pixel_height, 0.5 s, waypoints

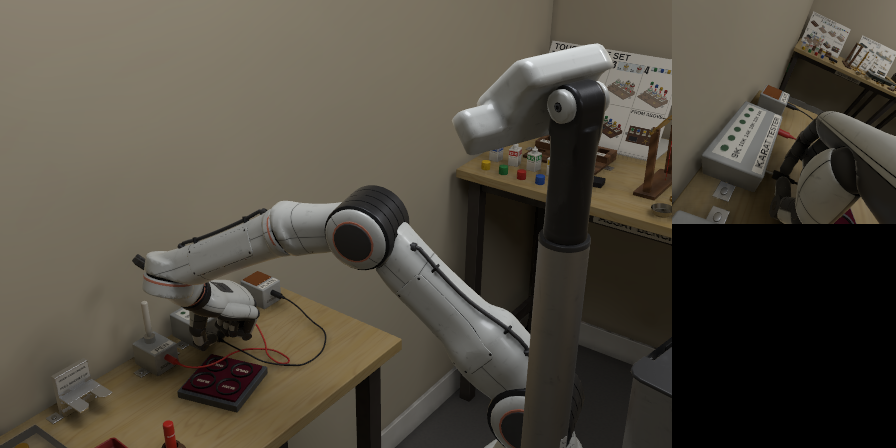R -267 981 1404, -15 98 16, 72 0 70, 0, tips 24 52 155, 26 78 157, 9 64 89, -15 61 79, -32 60 72. Camera 1006, -1 46 89, 100 3 0

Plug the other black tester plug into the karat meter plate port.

R216339025500500500501t503514493i503487492m500500500r500500500l501500500
